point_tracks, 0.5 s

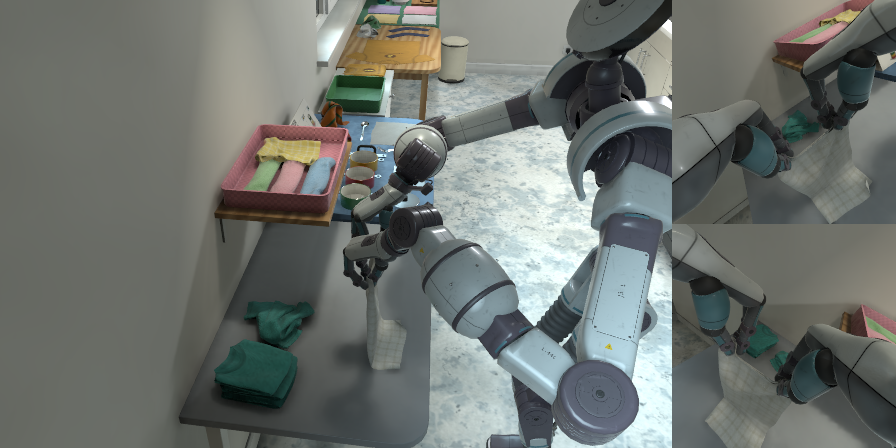R 91 63 1443, 2 91 40, -100 5 -7, 0, tips 19 47 154, 30 62 155, 5 61 155. L 76 129 1349, 7 73 68, 93 19 -30, 0, tips 20 -49 154, 31 -63 155, 6 -62 154. Base. Camera 1892, -1 -83 -56
0: (371.4, 204.0, 1.395)
1: (375.1, 247.9, 1.444)
2: (367.2, 248.3, 1.443)
3: (0.019, 0.047, 0.154)
4: (0.030, 0.062, 0.155)
5: (0.005, 0.061, 0.155)
10: (365.5, 241.8, 1.267)
11: (371.5, 278.5, 1.346)
12: (363.4, 276.7, 1.352)
13: (0.020, -0.049, 0.154)
14: (0.031, -0.063, 0.155)
15: (0.006, -0.062, 0.154)
base: (0.000, 0.000, 0.000)

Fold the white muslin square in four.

0: (364.9, 213.4, 1.414)
1: (364.4, 256.4, 1.464)
2: (356.7, 256.3, 1.462)
3: (0.026, 0.081, 0.139)
4: (0.028, 0.040, 0.145)
5: (0.007, 0.050, 0.149)
10: (358.9, 252.6, 1.284)
11: (360.6, 288.0, 1.365)
12: (352.8, 285.5, 1.371)
13: (0.025, -0.082, 0.139)
14: (0.028, -0.039, 0.144)
15: (0.007, -0.053, 0.149)
